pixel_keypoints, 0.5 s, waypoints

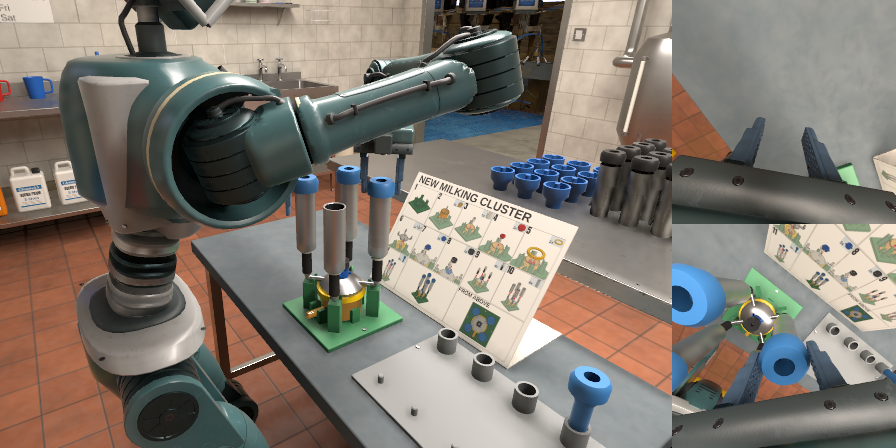R 90 -74 904, -1 92 40, 99 6 -10, 55. L -159 -37 1244, -1 92 40, 100 4 -8, 46. Base. Camera 601, 1 -92 -40

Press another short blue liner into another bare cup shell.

R547355502522444502565447501 L439415500 B500500500
